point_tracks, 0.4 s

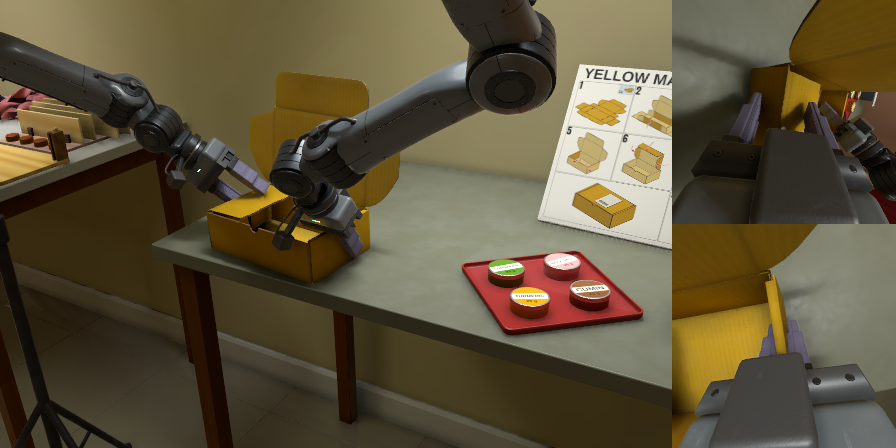R 23 37 1159, 39 58 72, 78 21 -59, 13. L -156 -52 1276, 79 57 23, 53 -45 -72, 60. Base. Camera 532, -5 -91 -41
0: (320.1, 202.7, 1.072)
1: (341.0, 242.6, 1.168)
2: (356.4, 247.0, 1.149)
10: (198.2, 157.1, 1.249)
11: (261.2, 184.8, 1.247)
12: (242.3, 205.2, 1.305)
base: (0.000, 0.000, 0.000)

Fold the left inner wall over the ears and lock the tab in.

0: (319.8, 207.8, 1.073)
1: (342.7, 246.0, 1.169)
2: (356.0, 249.9, 1.152)
10: (205.7, 158.0, 1.219)
11: (265.1, 195.4, 1.248)
12: (240.9, 203.8, 1.301)
